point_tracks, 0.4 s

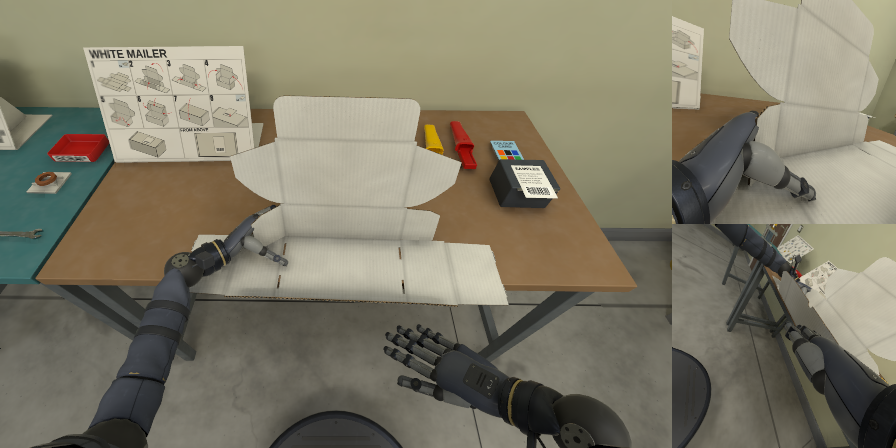R 166 280 533, -17 50 85, -76 -61 21, 30, tips 55 104 75, 27 143 97, 4 153 102, -17 145 97, -39 121 88. L -119 31 724, 88 21 43, -12 97 -23, 96, tips 27 12 123, 22 -108 123, 4 -106 125, -12 -107 122, -28 -105 102. Base. Head 0 52. Camera 1419, 0 -62 -79
0: (468.2, 380.0, 0.432)
1: (443.3, 395.4, 0.528)
2: (419.5, 374.7, 0.539)
3: (0.055, 0.104, 0.075)
4: (0.027, 0.143, 0.097)
5: (0.004, 0.153, 0.102)
6: (-0.017, 0.145, 0.097)
7: (-0.039, 0.121, 0.088)
10: (232.2, 225.8, 0.672)
11: (280.5, 260.9, 0.711)
12: (288.2, 212.6, 0.738)
13: (0.027, 0.012, 0.123)
14: (0.022, -0.108, 0.123)
15: (0.004, -0.106, 0.125)
16: (-0.012, -0.107, 0.122)
17: (-0.028, -0.105, 0.102)
base: (0.000, 0.000, 0.000)
head: (0.000, 0.908)

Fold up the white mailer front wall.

0: (492.3, 349.7, 0.446)
1: (462.5, 393.9, 0.513)
2: (437.7, 370.4, 0.532)
3: (0.056, 0.104, 0.075)
6: (-0.018, 0.147, 0.096)
7: (-0.040, 0.123, 0.085)
10: (235.2, 230.7, 0.680)
11: (282.0, 265.3, 0.723)
12: (290.3, 217.5, 0.746)
13: (-0.003, 0.022, 0.115)
14: (0.023, -0.109, 0.122)
15: (0.004, -0.107, 0.125)
16: (-0.012, -0.107, 0.121)
head: (0.003, 0.905)
